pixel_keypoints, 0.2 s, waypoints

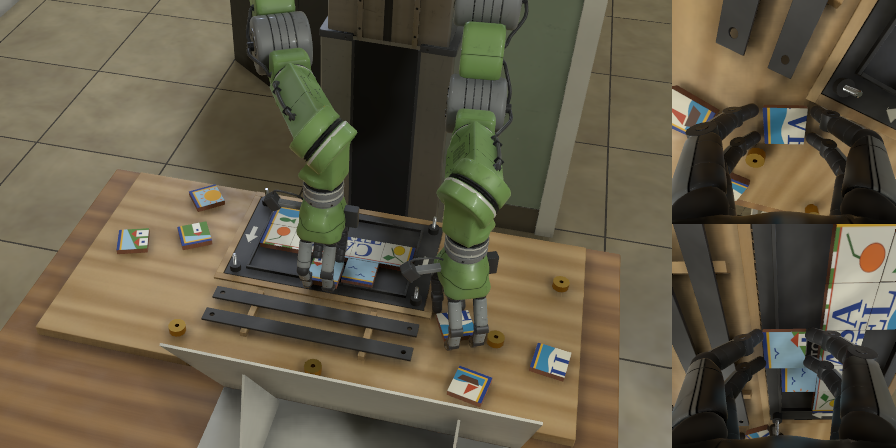R -19 71 1367, -1 74 67, 23 -65 73, 45, tips 18 -29 146, 18 31 146, -18 31 146, -18 -30 146. L 179 147 1299, 0 75 67, -16 -66 74, 56, tips 18 36 146, 18 -36 146, -18 -36 146, -18 36 146. Base. Camera 1004, 1 -75 -66

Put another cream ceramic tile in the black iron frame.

R488483502484584506492552498t500511497i500484497m500484496r500516496 L625561502610617503624677500t500500500i500499500m500499500r500500500 B500500500
